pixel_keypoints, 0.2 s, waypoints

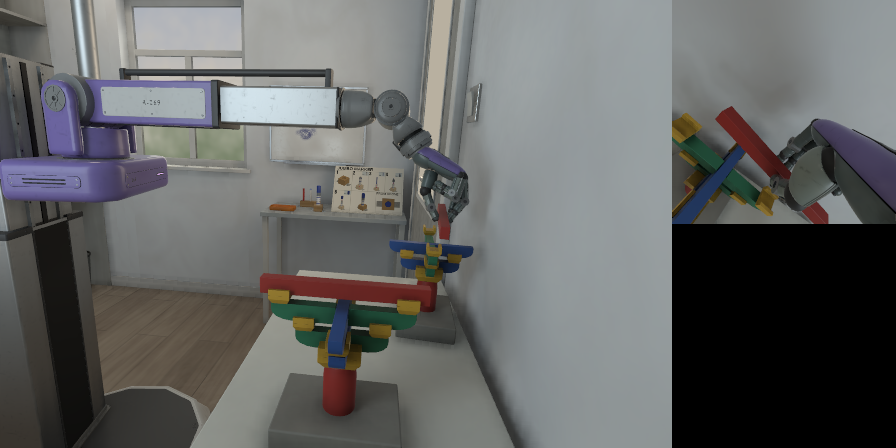R 214 -18 726, -4 100 7, 98 6 -17, 11, tips 16 34 121, 24 60 122, 7 59 123, -8 28 64, -17 31 56. Base. Camera 1149, 4 -97 -23

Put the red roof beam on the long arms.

R601400568592485563602486567t502516493i499493498m499489495r500500499l500500500 B499499500
